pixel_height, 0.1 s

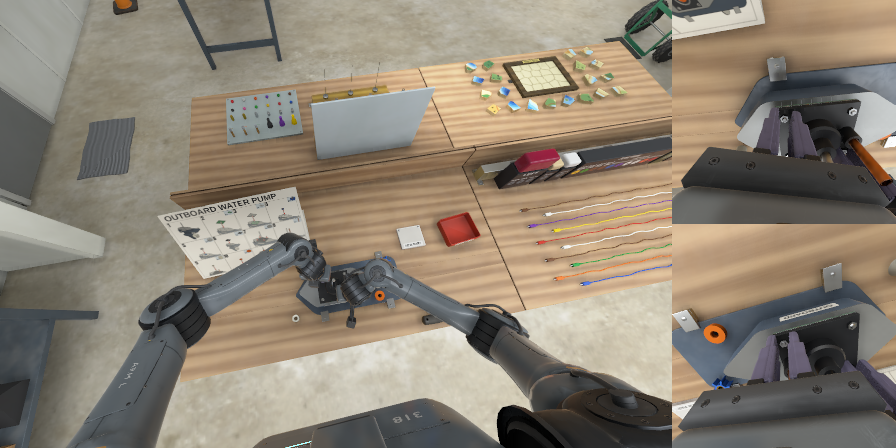R 44 885 78, -5 100 2, -99 -5 -10, 17. L -61 886 136, 5 100 -2, 99 -5 -9, 17. Base. Head -12 69. Camera 966, 0 93 36, 100 0 0

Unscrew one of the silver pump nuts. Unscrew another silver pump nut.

R348294081498551501500 L318277080502551499500 B500500500
